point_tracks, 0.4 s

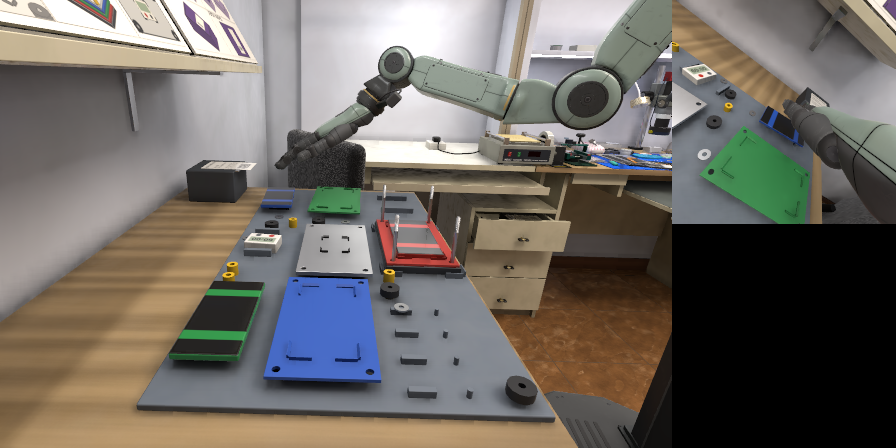R -2 -103 861, -2 93 35, -100 -4 5, 35, tips 69 124 89, 35 172 116, 6 184 122, -23 174 117. Base. Camera 281, 3 -93 -36
0: (335.3, 121.2, 0.818)
1: (346.2, 177.1, 0.860)
2: (321.7, 176.1, 0.862)
3: (0.069, 0.124, 0.089)
4: (0.035, 0.172, 0.116)
5: (0.006, 0.184, 0.122)
6: (-0.023, 0.174, 0.117)
base: (0.000, 0.000, 0.000)

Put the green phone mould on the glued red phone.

0: (335.3, 121.3, 0.819)
1: (354.0, 177.5, 0.859)
2: (314.0, 175.9, 0.863)
3: (0.084, 0.048, 0.136)
4: (0.031, 0.135, 0.145)
5: (0.008, 0.150, 0.144)
6: (-0.018, 0.088, 0.134)
